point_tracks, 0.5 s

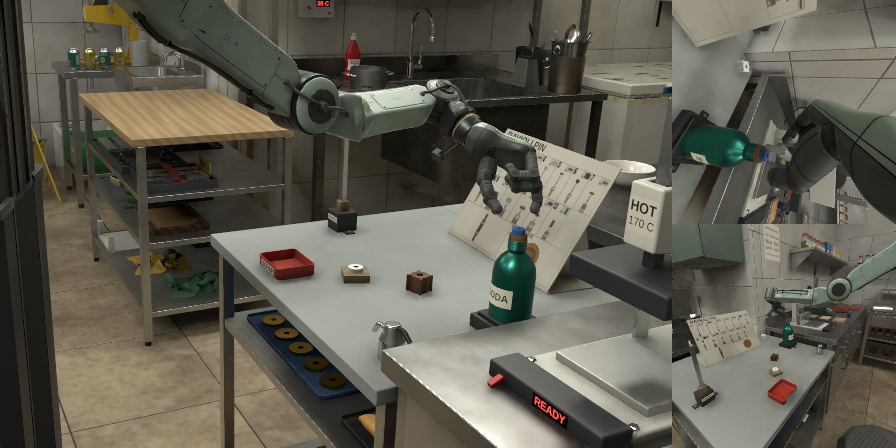R 328 -34 1487, 4 84 -53, 100 -1 6, 31, tips 20 21 148, 19 91 150, 8 53 90, -13 48 80. Base. Camera 663, 4 -95 -31
0: (504.8, 152.0, 1.551)
1: (500.8, 204.4, 1.485)
2: (528.4, 204.3, 1.488)
3: (0.020, 0.021, 0.148)
4: (0.019, 0.091, 0.150)
5: (0.008, 0.053, 0.090)
6: (-0.013, 0.048, 0.080)
base: (0.000, 0.000, 0.000)

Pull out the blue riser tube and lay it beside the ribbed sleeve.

0: (506.9, 170.8, 1.545)
1: (502.8, 223.6, 1.478)
2: (531.1, 223.1, 1.480)
6: (-0.013, 0.049, 0.080)
